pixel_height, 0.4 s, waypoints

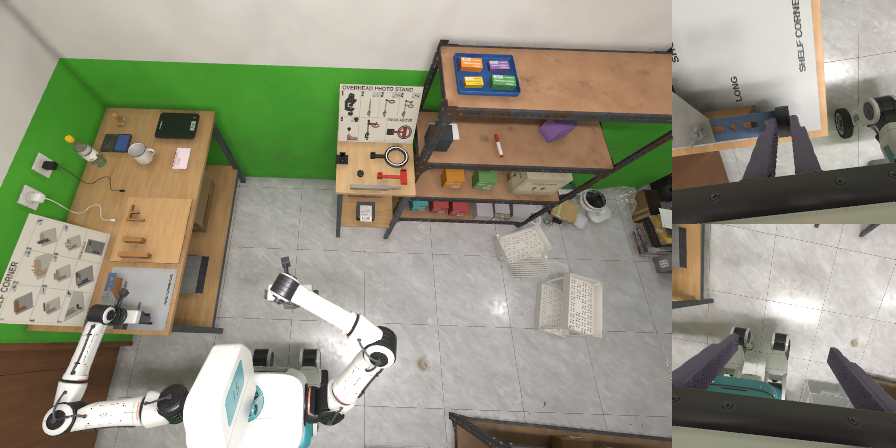R -125 1076 124, 0 100 0, 100 0 0, 128. L -787 1355 71, -1 100 -1, 100 1 -4, 18. Base. Camera 1425, 1 94 35, 100 -1 0

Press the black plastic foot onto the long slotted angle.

L140318071500500503482 B500500500
